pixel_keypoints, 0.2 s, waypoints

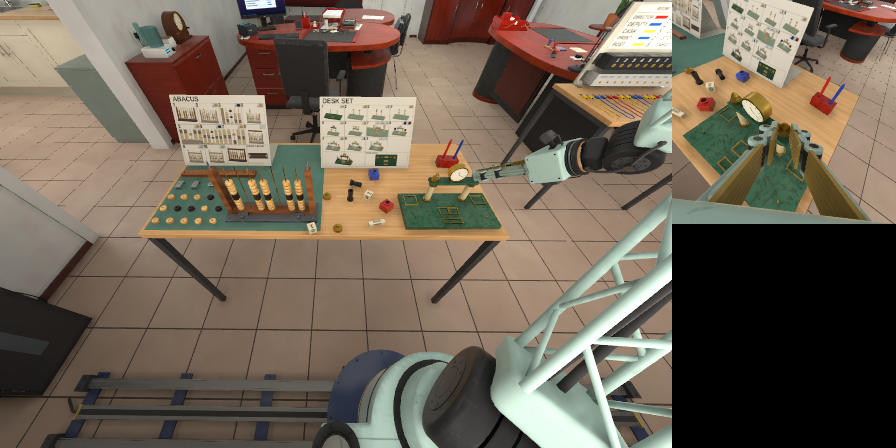R 524 -178 798, -36 -4 93, 86 -40 32, 23. Base. Camera 1447, 0 -62 -79

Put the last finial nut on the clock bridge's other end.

R681418508641429510647424506 B500500500
